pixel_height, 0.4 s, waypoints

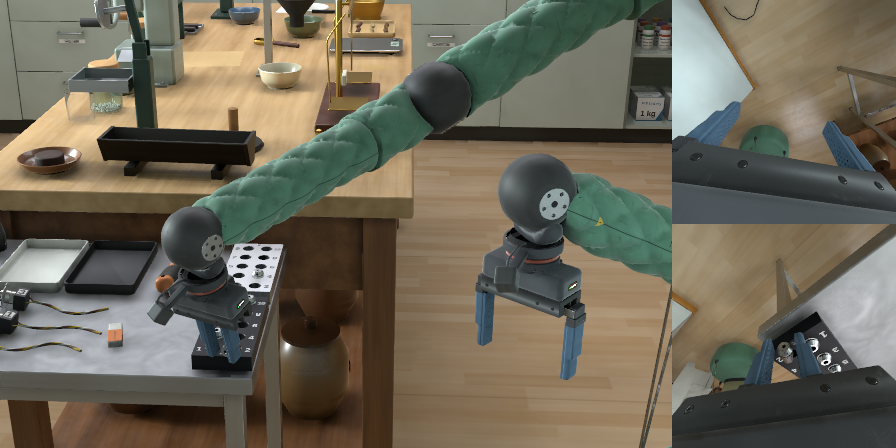R -173 756 1320, 13 97 21, -86 0 51, 28. L 229 622 1081, 0 100 0, -73 0 69, 110. Camera 797, 0 39 92, 100 1 0

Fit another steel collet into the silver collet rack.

R222349041500500500472 L525350175
